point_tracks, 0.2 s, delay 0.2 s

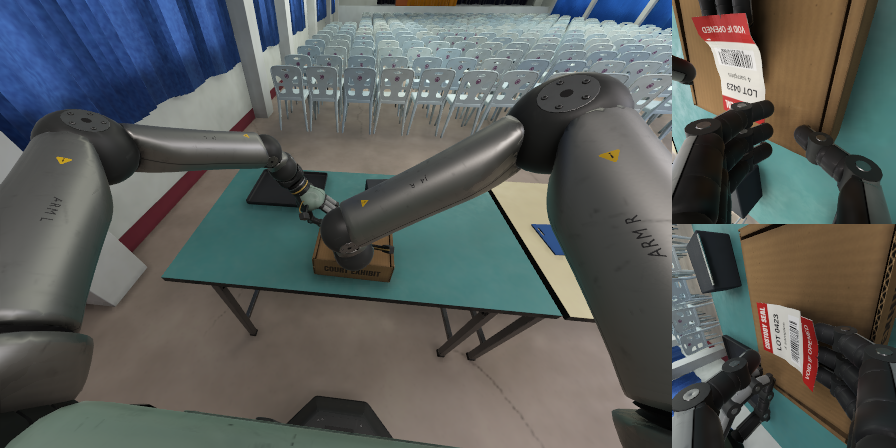R 52 45 657, 8 -2 100, -8 100 2, 50, tips 0 -31 145, 23 34 147, 0 37 146, -23 35 147. L -20 -5 728, 53 63 57, -84 29 45, 19, tips 0 19 144, 23 -18 147, 0 -18 147, -23 -18 147. Base. Head 6 46. Camera 629, 0 -70 -72
0: (352.7, 242.8, 0.538)
1: (353.8, 226.6, 0.656)
2: (351.9, 250.4, 0.658)
3: (0.000, -0.031, 0.145)
4: (0.023, 0.034, 0.147)
5: (0.000, 0.037, 0.146)
6: (-0.023, 0.035, 0.147)
10: (306.8, 195.6, 0.659)
11: (323.9, 223.3, 0.737)
12: (333.8, 219.8, 0.719)
13: (0.000, 0.019, 0.144)
14: (0.023, -0.018, 0.147)
15: (0.000, -0.018, 0.147)
16: (-0.023, -0.018, 0.147)
base: (0.000, 0.000, 0.000)
head: (0.101, 0.797)

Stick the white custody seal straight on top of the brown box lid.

0: (352.1, 248.4, 0.525)
1: (353.3, 231.5, 0.644)
2: (351.5, 254.6, 0.645)
4: (0.023, 0.031, 0.147)
5: (0.000, 0.033, 0.147)
6: (-0.023, 0.031, 0.147)
10: (306.5, 197.1, 0.663)
11: (322.1, 225.1, 0.742)
12: (335.0, 220.6, 0.719)
13: (0.000, 0.031, 0.147)
head: (0.098, 0.797)
